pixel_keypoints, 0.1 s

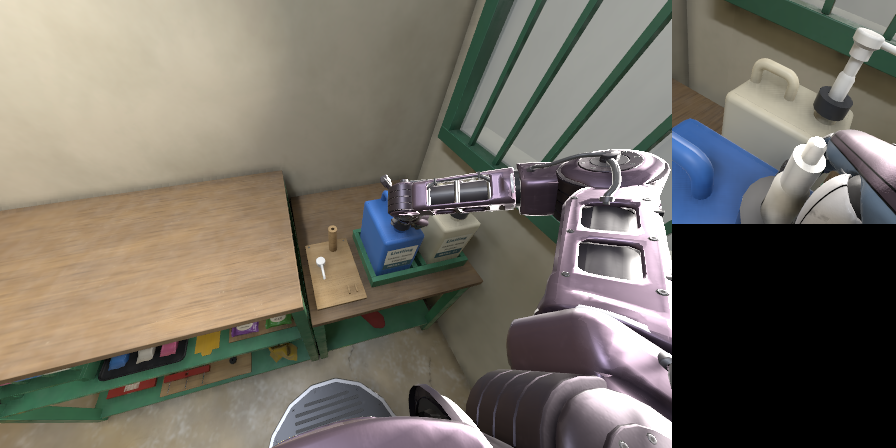R 193 -10 644, -19 37 91, 94 -19 27, 45, tips 13 10 105, 20 67 105, 5 68 105, -9 35 47, -18 35 43. Base. Head -14 49. Camera 735, 0 -66 -75

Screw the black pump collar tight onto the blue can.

R589463501555496498576489502t500498500i500502500m500502500r500500500l500500500 B500500500
